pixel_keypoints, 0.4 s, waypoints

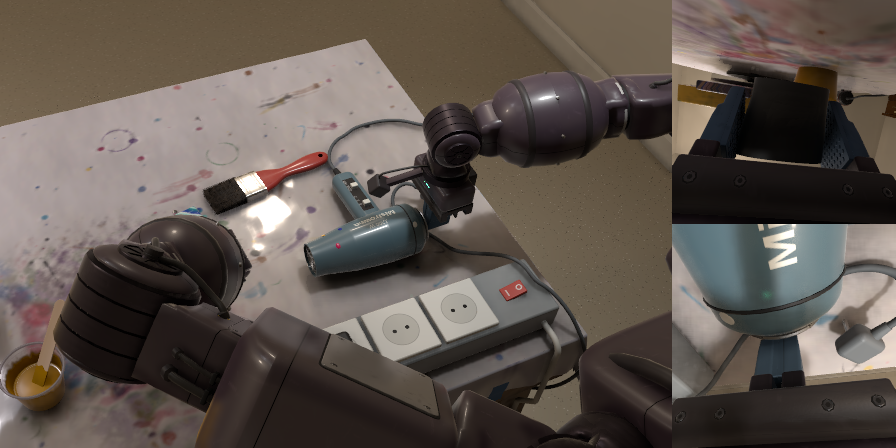R 155 -9 1185, -2 65 76, -40 -71 59, 0. L -294 131 1031, -83 48 29, 21 75 -63, 63. Camera 936, 3 -65 -76

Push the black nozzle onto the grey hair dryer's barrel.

R609409500603498500596481502 L353511445301622472297553465
